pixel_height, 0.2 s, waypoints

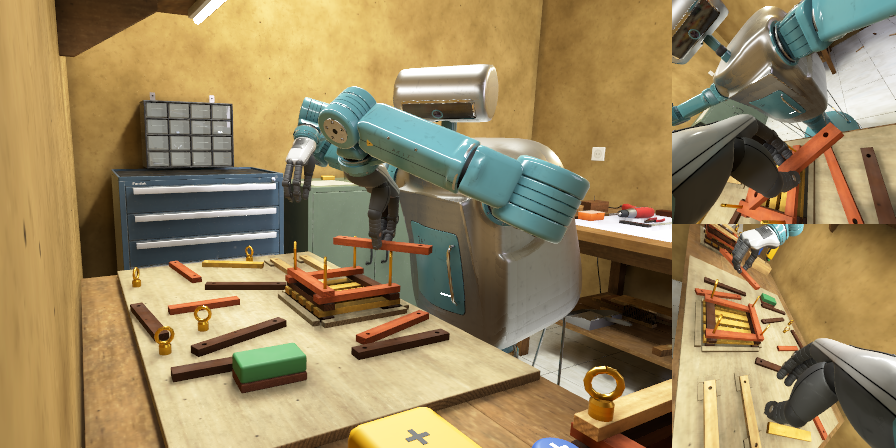R -82 140 1166, 0 100 0, -38 0 -92, 35, tips 15 22 124, 21 72 125, 4 72 125. L 78 170 808, 0 100 -1, -44 -1 -90, 17, tips 15 -31 124, 21 -63 125, 4 -64 125. Base. Camera 338, 0 18 98, 100 -1 0

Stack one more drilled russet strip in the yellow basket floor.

R300194198500500500500t500500500i500500500m500499500 L376228174501530500485t501488497i500509497m500503499 B500500500
